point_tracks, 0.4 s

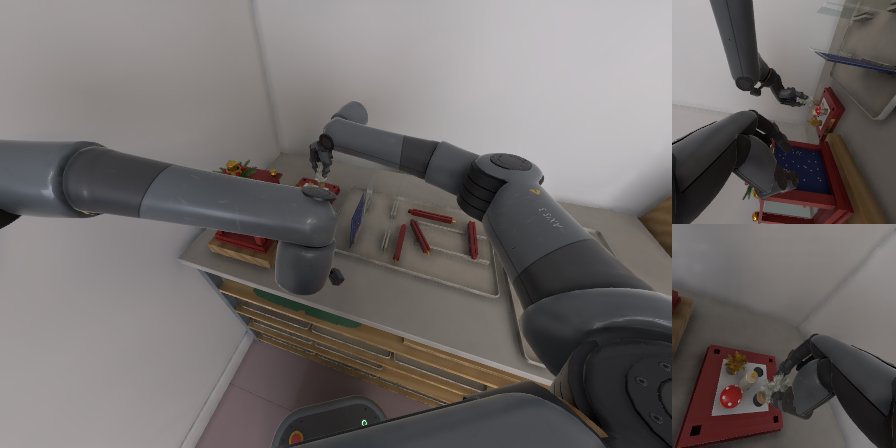R -49 -176 739, -4 68 73, -61 -59 52, 8, tips 17 28 123, 25 61 125, 6 44 65, -13 42 58. L -114 -11 500, -59 13 80, -29 89 -36, 17, tips 17 -23 124, 25 -69 125, 6 -44 75, -13 -40 67. Base. Camera 517, 0 -69 -72
0: (319.7, 134.2, 0.651)
1: (322.6, 171.5, 0.732)
2: (317.8, 167.6, 0.746)
3: (0.017, 0.028, 0.123)
4: (0.025, 0.061, 0.125)
5: (0.006, 0.044, 0.065)
6: (-0.013, 0.042, 0.058)
10: (311.4, 208.3, 0.405)
11: (281.0, 225.2, 0.494)
12: (287.1, 210.8, 0.507)
13: (0.017, -0.023, 0.124)
14: (0.025, -0.069, 0.125)
15: (0.006, -0.044, 0.075)
16: (-0.013, -0.040, 0.067)
base: (0.000, 0.000, 0.000)

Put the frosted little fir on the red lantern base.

0: (320.7, 140.8, 0.666)
1: (322.5, 175.9, 0.749)
2: (319.1, 173.0, 0.759)
3: (0.019, 0.036, 0.122)
4: (0.024, 0.054, 0.123)
10: (311.4, 208.3, 0.405)
11: (281.1, 225.2, 0.494)
12: (287.2, 210.8, 0.507)
13: (0.017, -0.023, 0.123)
16: (-0.013, -0.040, 0.066)
